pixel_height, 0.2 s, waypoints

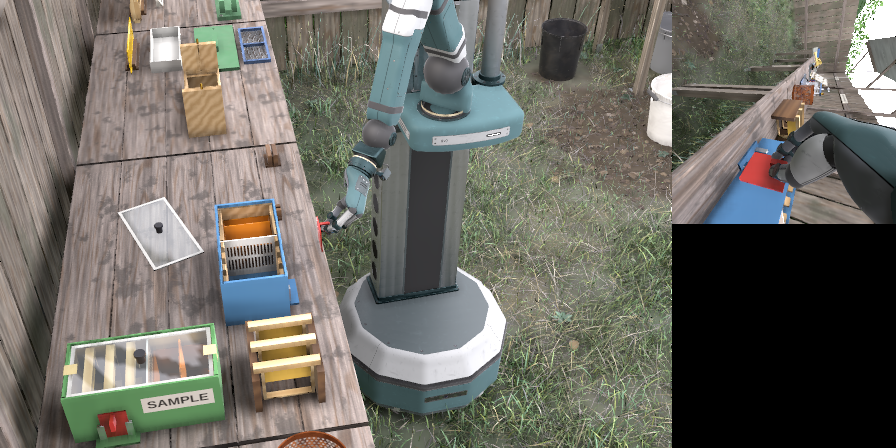R -31 1098 1384, -70 70 -14, 17 -2 -98, 5, tips 15 35 125, 21 54 126, 4 56 125. Base. Camera 1222, -1 62 79, 100 1 0

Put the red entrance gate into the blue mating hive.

R315237125499501500495t502506499i499495498m500498499
